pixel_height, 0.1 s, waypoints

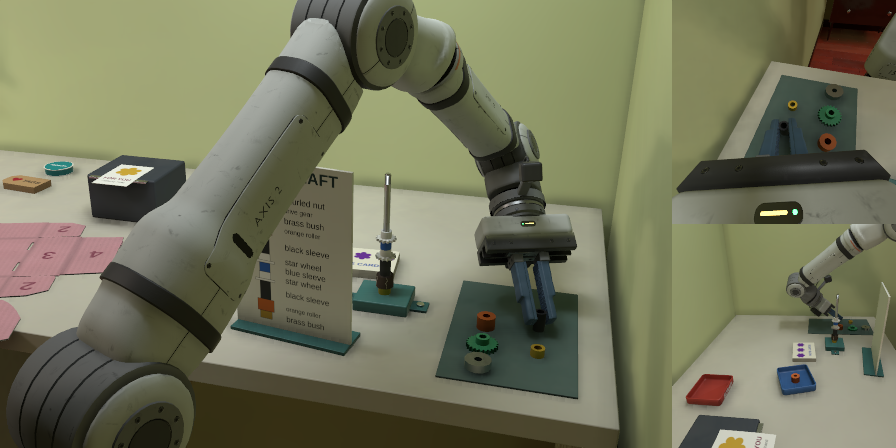R 242 453 819, 8 64 -76, -100 0 -10, 12. Camera 483, 0 38 92, 100 0 0

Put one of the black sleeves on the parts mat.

R538318022500500500496
